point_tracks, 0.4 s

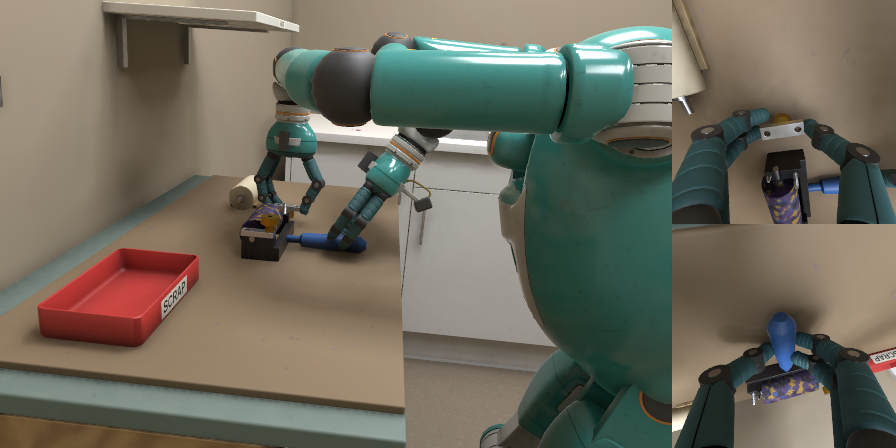R 8 19 898, -60 79 12, -9 8 -99, 18, tips 0 -19 145, 12 18 146, -12 15 145. L -84 -36 1026, -6 96 28, 96 14 -26, 39, tips 0 29 146, 12 -24 145, -12 -31 147. Base. Camera 309, 7 -96 -29
0: (387.3, 173.6, 0.884)
1: (341.2, 233.7, 0.917)
2: (339.3, 236.1, 0.879)
3: (0.000, -0.019, 0.145)
4: (0.012, 0.018, 0.146)
5: (-0.012, 0.015, 0.145)
10: (290.8, 135.7, 0.993)
11: (303.5, 205.0, 1.019)
12: (272.5, 200.7, 1.034)
13: (0.000, 0.029, 0.146)
14: (0.012, -0.024, 0.145)
15: (-0.012, -0.031, 0.147)
base: (0.000, 0.000, 0.000)

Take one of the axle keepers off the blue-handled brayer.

0: (387.2, 173.7, 0.884)
1: (340.8, 234.2, 0.909)
2: (339.6, 235.7, 0.886)
3: (0.000, -0.009, 0.142)
4: (0.012, 0.007, 0.142)
5: (-0.012, 0.010, 0.144)
10: (290.8, 136.9, 0.993)
11: (304.8, 206.3, 1.019)
12: (271.2, 201.6, 1.035)
13: (0.000, 0.032, 0.146)
14: (0.012, -0.027, 0.145)
15: (-0.012, -0.034, 0.147)
